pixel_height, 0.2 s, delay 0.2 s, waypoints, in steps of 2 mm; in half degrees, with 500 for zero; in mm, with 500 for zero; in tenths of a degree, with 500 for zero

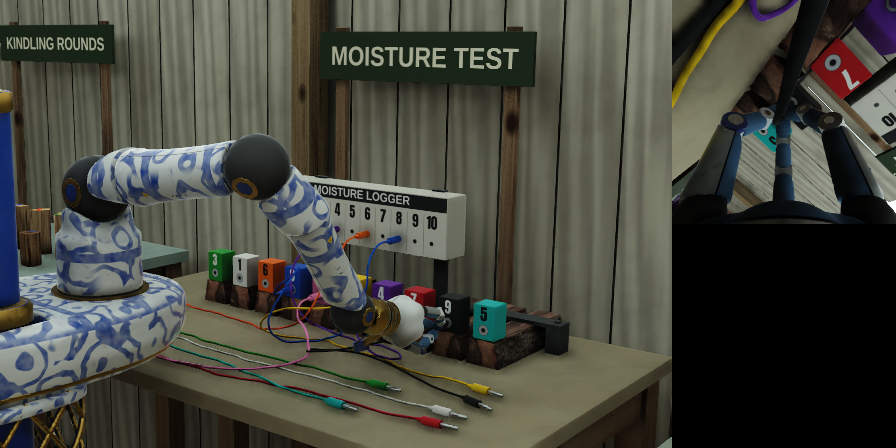R 181 511 1761, 60 31 74, 5 -93 36, 2, tips 0 -11 146, 9 4 145, -7 3 145. Base. Camera 1364, 0 18 98, 100 -1 0

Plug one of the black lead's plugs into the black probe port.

R440324425499500500508t500519489i478488484m522488483 B500500501
